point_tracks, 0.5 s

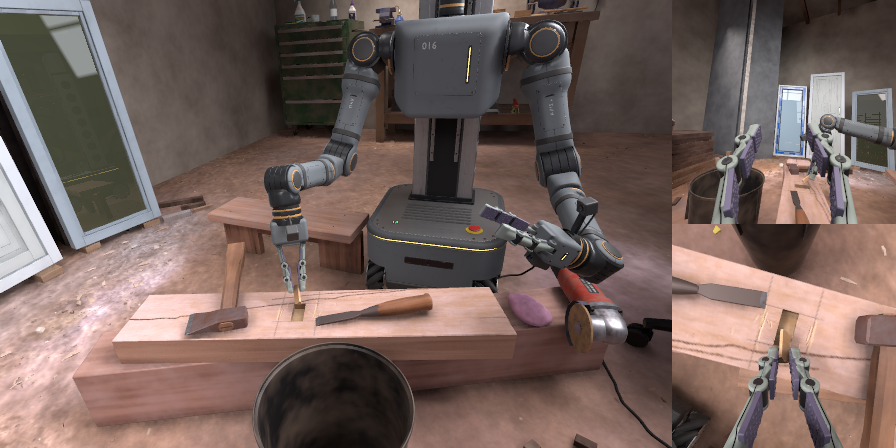R -90 133 814, 10 98 15, -98 13 -17, 13. L 281 -3 630, -92 -32 -24, -5 -50 86, 58. Camera 741, -5 -90 -43
0: (288.0, 229.6, 0.796)
1: (301.9, 281.0, 0.817)
2: (287.4, 283.3, 0.811)
10: (550.7, 242.9, 0.659)
11: (488.0, 210.8, 0.664)
12: (507.4, 233.3, 0.597)

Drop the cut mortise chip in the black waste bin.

0: (288.1, 222.9, 0.788)
1: (299.3, 275.3, 0.808)
2: (290.4, 276.7, 0.805)
10: (550.7, 242.9, 0.659)
11: (488.0, 210.8, 0.664)
12: (507.4, 233.3, 0.596)
